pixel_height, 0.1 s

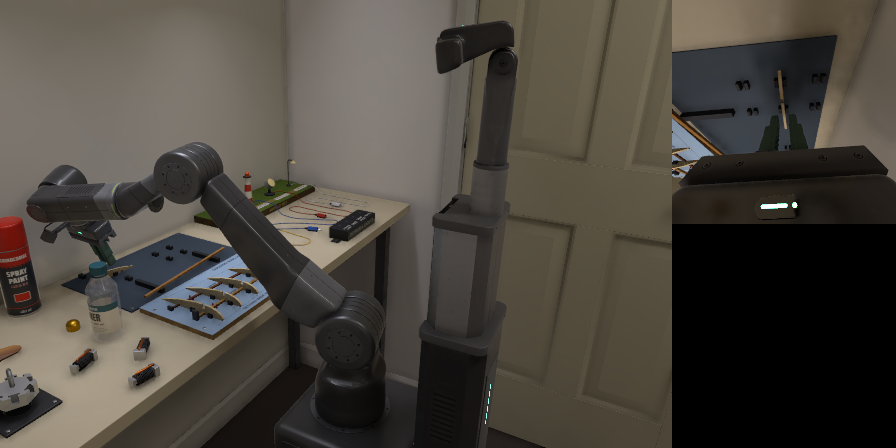R -562 568 1195, 17 94 30, -87 0 50, 13. Base. Camera 617, 0 37 93, 100 -1 0

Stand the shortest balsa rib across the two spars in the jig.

R107259046500500500500 B500500500
